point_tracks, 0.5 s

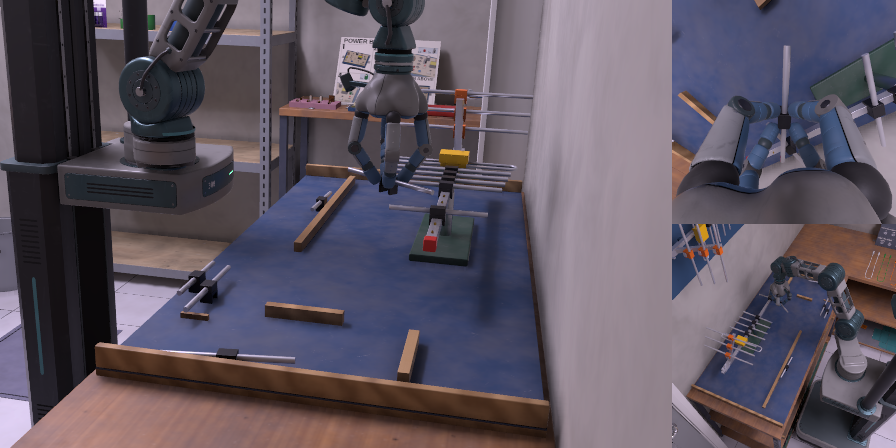R 82 -79 1194, -3 96 29, 100 3 1, 23, tips 0 -20 158, 21 0 157, 0 22 158, -22 0 157. Base. Camera 445, 3 -96 -29
0: (391.0, 96.9, 1.159)
1: (373.4, 172.5, 1.194)
2: (400.5, 173.3, 1.194)
3: (0.000, -0.020, 0.158)
4: (0.021, 0.000, 0.157)
5: (0.000, 0.022, 0.158)
6: (-0.022, 0.000, 0.157)
base: (0.000, 0.000, 0.000)

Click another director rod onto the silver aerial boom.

0: (444.8, 99.2, 1.219)
1: (432.7, 172.3, 1.247)
2: (446.0, 170.8, 1.261)
3: (0.000, -0.011, 0.154)
4: (0.011, 0.001, 0.152)
5: (-0.001, 0.008, 0.152)
6: (-0.010, 0.001, 0.151)
